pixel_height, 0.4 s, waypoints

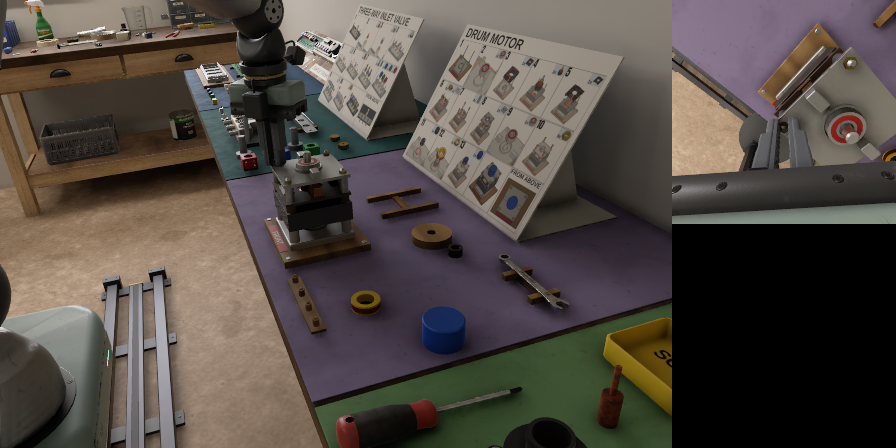R -119 307 838, 0 100 0, 91 0 -42, 9. Camera 442, -3 46 89, 100 7 0

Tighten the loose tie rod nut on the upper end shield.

R274156135500495500515
